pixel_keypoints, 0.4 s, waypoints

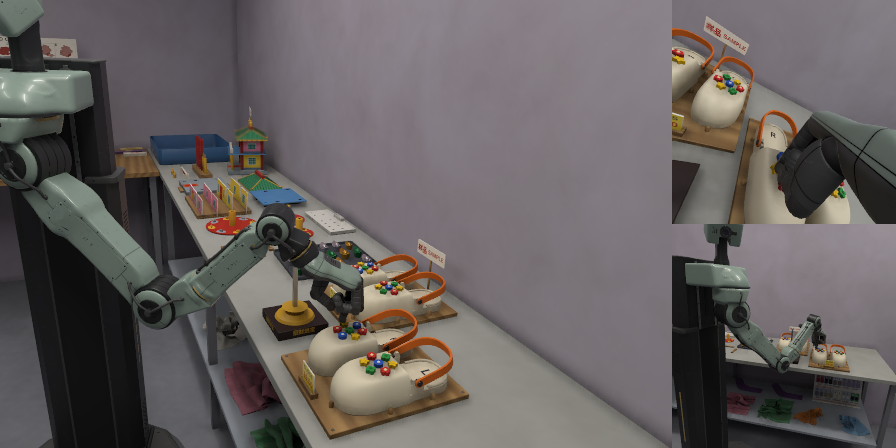R 13 204 1133, 5 94 33, 100 -5 0, 0, tips 27 53 96, 23 58 149, 8 52 90, -14 49 80. Base. Camera 667, 4 -94 -33

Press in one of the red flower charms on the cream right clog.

R501561503500636503508636499t500500500i500500500m500500500r500500500
